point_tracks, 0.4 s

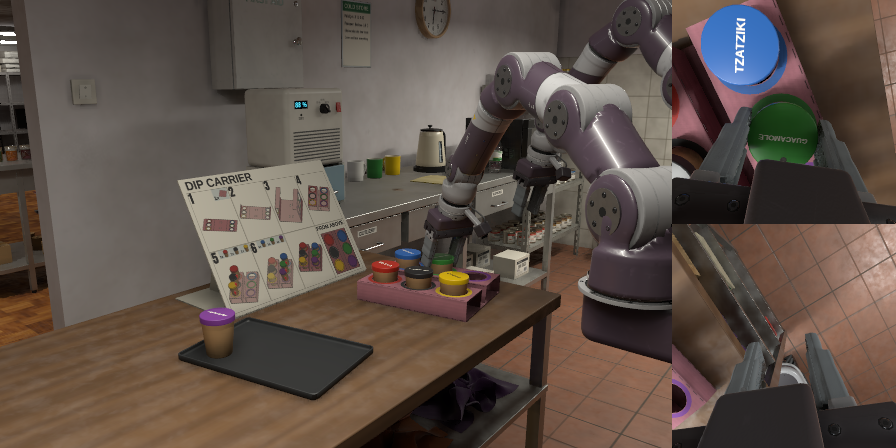R 452 -36 1416, -13 87 48, 89 -11 44, 40. L 231 78 1321, -13 84 52, 92 -10 39, 59. Base. Camera 447, -1 -97 -23
0: (539.1, 161.5, 1.359)
1: (515.1, 209.1, 1.403)
2: (533.8, 206.5, 1.429)
10: (451.6, 211.9, 1.258)
11: (453.8, 255.8, 1.336)
12: (423.8, 260.1, 1.305)
base: (0.000, 0.000, 0.000)

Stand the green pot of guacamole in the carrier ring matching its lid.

0: (538.9, 161.6, 1.359)
1: (514.9, 209.2, 1.403)
2: (533.6, 206.6, 1.429)
10: (451.6, 212.4, 1.258)
11: (456.5, 256.0, 1.338)
12: (420.8, 261.0, 1.302)
